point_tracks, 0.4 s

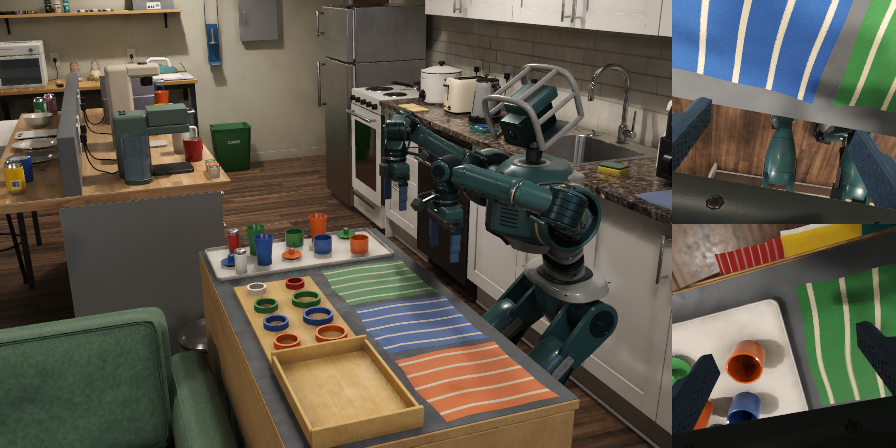R 174 -69 2128, 2 95 32, 29 31 -91, 110. L 271 63 1816, 2 95 32, -29 -31 91, 110. Base. Camera 811, -2 -95 -32
0: (394.4, 159.9, 2.089)
1: (386.4, 193.7, 2.187)
2: (402.4, 205.9, 2.069)
10: (444.2, 202.7, 1.777)
11: (432.2, 239.8, 1.875)
12: (454.2, 257.3, 1.757)
base: (0.000, 0.000, 0.000)

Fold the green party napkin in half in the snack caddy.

0: (394.3, 159.9, 2.089)
1: (386.4, 193.7, 2.187)
2: (402.3, 205.8, 2.069)
10: (444.1, 202.6, 1.777)
11: (432.1, 239.7, 1.875)
12: (454.1, 257.1, 1.757)
base: (0.006, 0.010, 0.000)
